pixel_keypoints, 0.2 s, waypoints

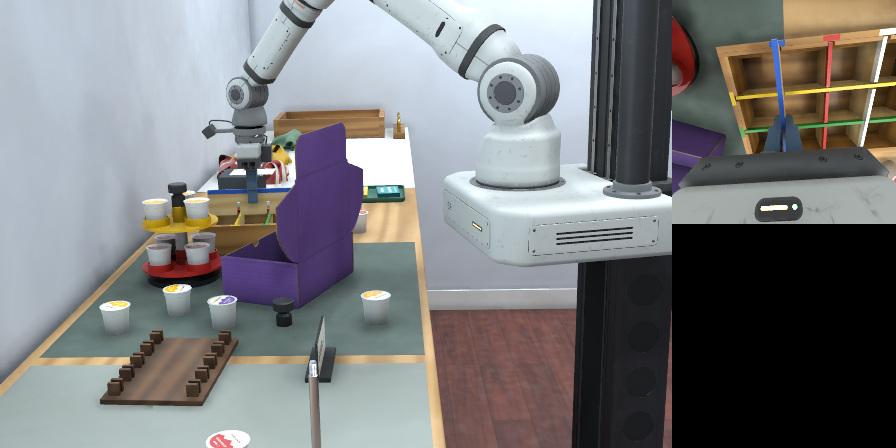R -179 -58 1878, 3 97 25, 1 -25 97, 4. Base. Camera 509, -3 -97 -25

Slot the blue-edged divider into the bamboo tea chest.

R414384502416467503417464500 B500500500
